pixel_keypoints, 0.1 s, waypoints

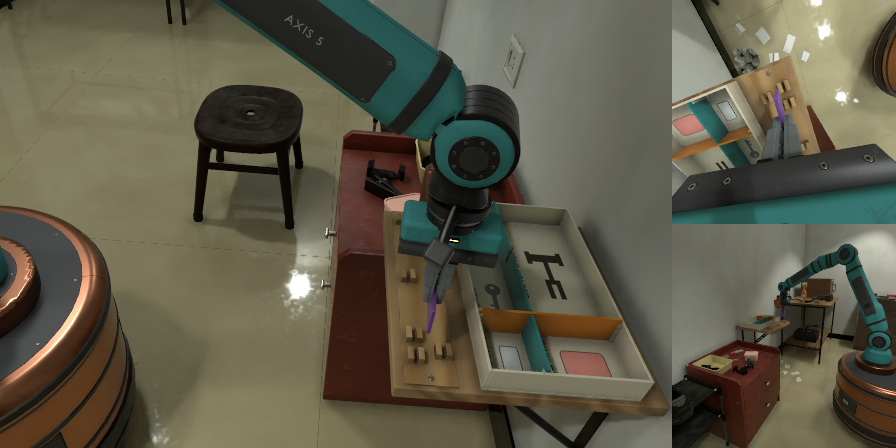R 124 85 686, -7 77 63, -98 -16 7, 3. Base. Camera 1209, 8 -77 -63

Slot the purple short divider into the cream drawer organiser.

R639456551624570542611562549 B500499500
